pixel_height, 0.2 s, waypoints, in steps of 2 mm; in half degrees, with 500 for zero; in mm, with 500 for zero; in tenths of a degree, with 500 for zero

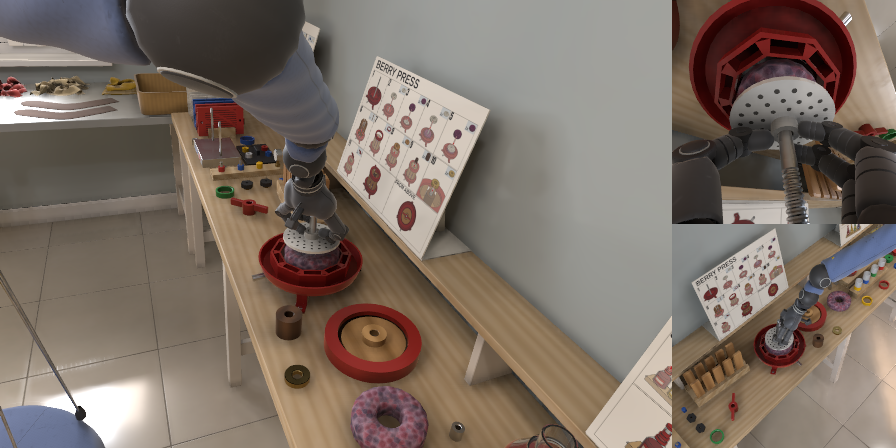R -3 550 909, 10 87 49, -88 -15 45, 21, tips 0 -23 159, 15 24 160, -15 17 158. Base. Camera 1452, 4 50 86, 100 -8 0

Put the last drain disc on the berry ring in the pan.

R314236443500500499485t500505497i500493498m500500500 B500500500
